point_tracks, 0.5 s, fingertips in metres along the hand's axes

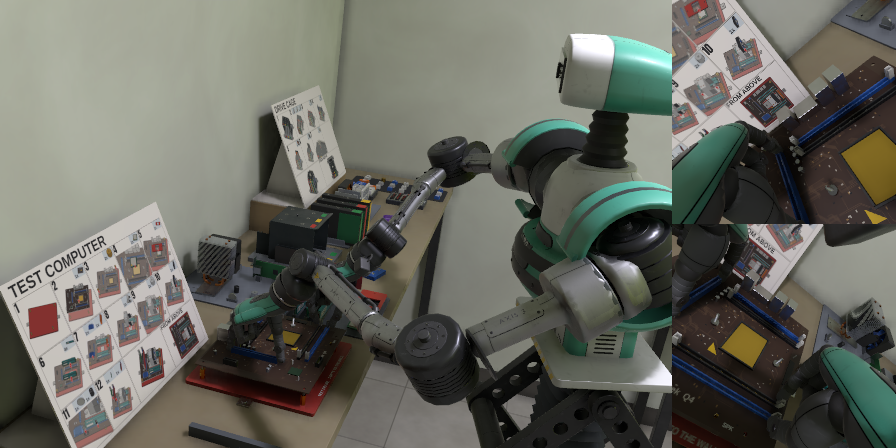R -25 195 1414, -9 94 33, -95 -18 25, 8, tips 15 30 124, 15 61 125, 7 45 63, -10 43 56, -22 42 51. L -152 235 1292, -8 94 34, 96 17 -24, 60, tips 15 5 125, 15 -96 126, 6 -45 63, -10 -43 55, -22 -41 51. Base. Camera 1565, 10 -93 -35
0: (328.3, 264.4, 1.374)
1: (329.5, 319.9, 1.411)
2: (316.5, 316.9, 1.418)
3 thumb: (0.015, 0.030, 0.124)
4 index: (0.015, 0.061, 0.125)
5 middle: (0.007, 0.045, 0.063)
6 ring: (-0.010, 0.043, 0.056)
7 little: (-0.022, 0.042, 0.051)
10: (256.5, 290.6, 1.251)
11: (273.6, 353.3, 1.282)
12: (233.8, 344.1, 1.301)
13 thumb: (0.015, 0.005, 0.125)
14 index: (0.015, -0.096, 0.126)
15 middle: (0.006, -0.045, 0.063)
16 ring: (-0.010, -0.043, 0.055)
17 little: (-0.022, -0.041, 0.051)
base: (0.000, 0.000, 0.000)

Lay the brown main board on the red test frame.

0: (327.1, 268.5, 1.379)
1: (326.7, 323.4, 1.416)
2: (317.4, 321.3, 1.421)
3 thumb: (0.019, 0.053, 0.116)
4 index: (0.019, 0.040, 0.116)
6 ring: (-0.010, 0.044, 0.055)
10: (255.6, 294.6, 1.255)
11: (269.1, 356.4, 1.287)
12: (236.6, 348.9, 1.303)
13 thumb: (0.016, -0.020, 0.127)
14 index: (0.016, -0.072, 0.127)
16 ring: (-0.010, -0.044, 0.055)
17 little: (-0.021, -0.041, 0.051)
